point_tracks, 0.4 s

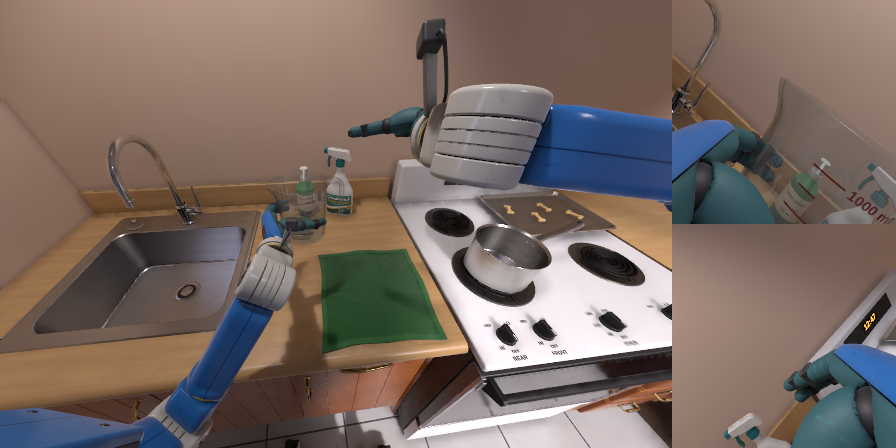R 76 -162 383, -64 -23 73, 76 -32 56, 96, tips 15 -12 123, 21 106 124, 4 106 125. L -83 -27 531, 55 -34 76, 82 36 -44, 96, tips 15 15 121, 20 -105 122, 4 -101 126. Base. Camera 556, 1 -78 -63
0: (450.9, 121.1, 0.295)
1: (355.3, 131.4, 0.350)
2: (399.7, 125.8, 0.416)
3: (0.015, -0.012, 0.123)
4: (0.021, 0.106, 0.124)
5: (0.004, 0.106, 0.125)
10: (258.9, 229.8, 0.439)
11: (319.4, 220.1, 0.505)
12: (282.4, 203.6, 0.556)
13: (0.015, 0.015, 0.121)
14: (0.020, -0.105, 0.122)
15: (0.004, -0.101, 0.126)
base: (0.000, 0.000, 0.000)

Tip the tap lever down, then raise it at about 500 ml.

0: (459.9, 122.2, 0.294)
1: (362.6, 131.5, 0.349)
2: (405.9, 126.3, 0.415)
10: (263.6, 229.5, 0.437)
11: (322.3, 219.4, 0.505)
12: (287.2, 203.7, 0.552)
13: (0.014, 0.005, 0.122)
14: (0.021, -0.101, 0.124)
15: (0.005, -0.086, 0.126)
base: (-0.001, 0.022, 0.031)
